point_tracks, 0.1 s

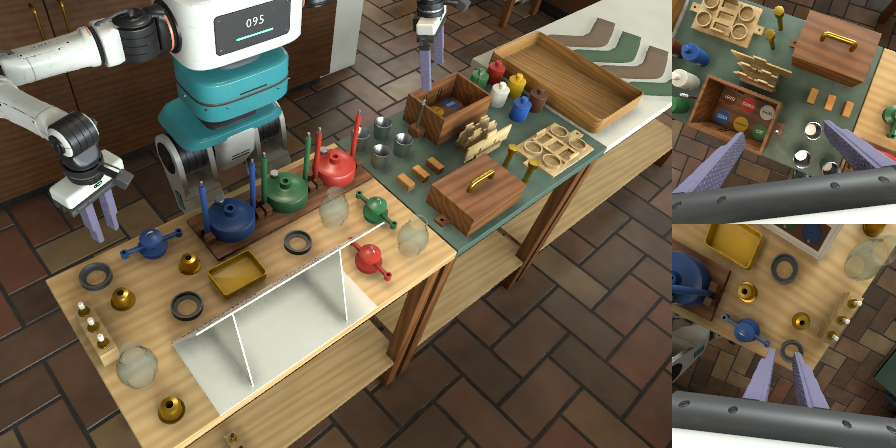R -468 11 1099, -13 62 78, -51 63 -59, 29. L 264 -413 1479, 15 71 69, -35 69 -63, 128. Base. Camera 1059, 10 -64 -76
0: (90.8, 188.9, 1.006)
1: (112.8, 220.7, 1.113)
2: (94.5, 236.0, 1.085)
10: (430.8, 29.3, 1.395)
11: (425.1, 85.8, 1.432)
12: (438.2, 57.8, 1.525)
base: (0.000, 0.000, 0.000)

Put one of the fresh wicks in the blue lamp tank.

0: (71.1, 207.1, 0.974)
1: (96.4, 239.4, 1.080)
2: (77.1, 255.5, 1.051)
10: (430.8, 29.4, 1.395)
11: (425.1, 85.8, 1.432)
12: (438.2, 57.8, 1.525)
